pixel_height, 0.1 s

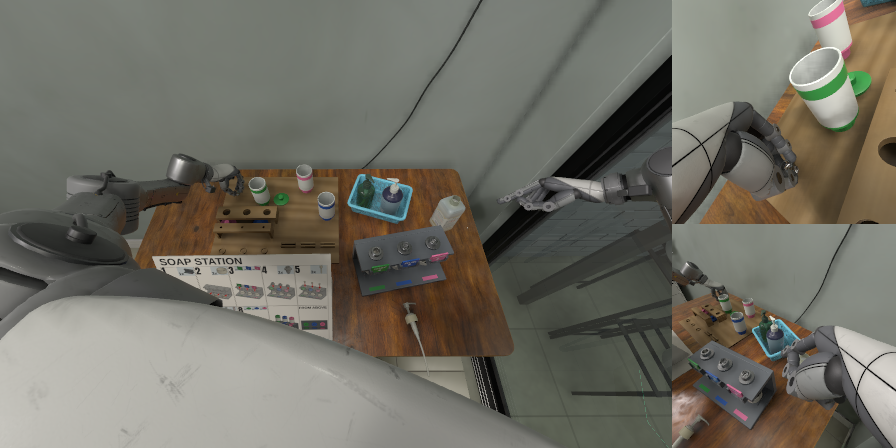R 454 546 355, -48 82 -32, -43 10 90, 0, tips 27 85 103, 30 114 134, 5 43 70, -11 40 63. L -378 802 643, 0 100 0, -57 0 -82, 9, tips 17 -38 134, 25 -63 135, 7 -63 135, -11 -43 68. Base. Head 22 58. Camera 846, 0 85 53, 100 0 0

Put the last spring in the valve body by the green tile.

R524217300t500500499i500504498m500500500r500500501 L231182089500509500491t501489497i499507498m499505498r500500498
